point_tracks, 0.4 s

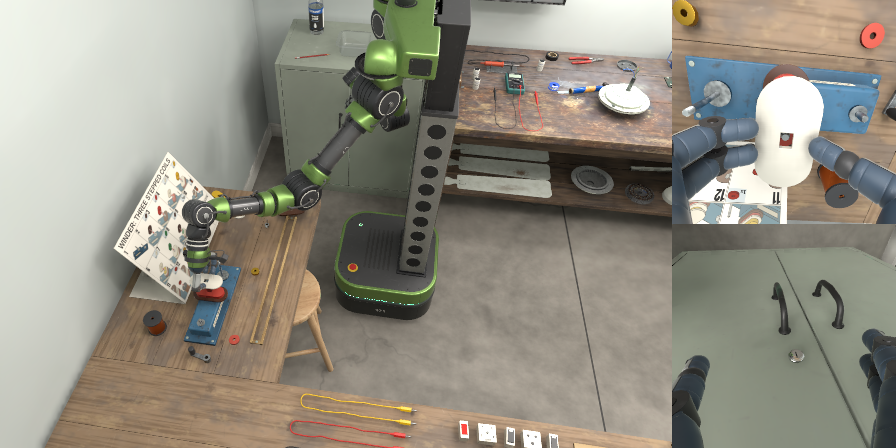R 126 -577 2472, -10 30 95, -99 -12 -6, 126, tips 0 -75 146, 12 74 147, -12 74 147. L -392 171 1528, 1 67 75, -15 74 -66, 38, tips 0 27 129, 12 -27 131, -12 -27 131. Base. Camera 2175, -1 -65 -76
0: (364.3, 91.9, 2.358)
1: (375.4, 107.4, 2.476)
2: (345.9, 103.3, 2.467)
3: (0.000, -0.075, 0.146)
4: (0.012, 0.074, 0.147)
5: (-0.012, 0.074, 0.147)
10: (197.3, 255.0, 1.438)
11: (202.6, 287.3, 1.509)
12: (208.6, 271.9, 1.546)
13: (0.000, 0.027, 0.129)
14: (0.012, -0.027, 0.131)
15: (-0.012, -0.027, 0.131)
base: (0.000, 0.000, 0.000)

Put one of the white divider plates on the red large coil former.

0: (364.3, 91.9, 2.358)
1: (375.3, 107.4, 2.476)
2: (345.9, 103.3, 2.467)
10: (198.3, 257.6, 1.447)
11: (204.3, 287.6, 1.523)
12: (208.7, 276.2, 1.551)
13: (0.000, 0.016, 0.124)
14: (0.012, -0.018, 0.128)
15: (-0.012, -0.018, 0.128)
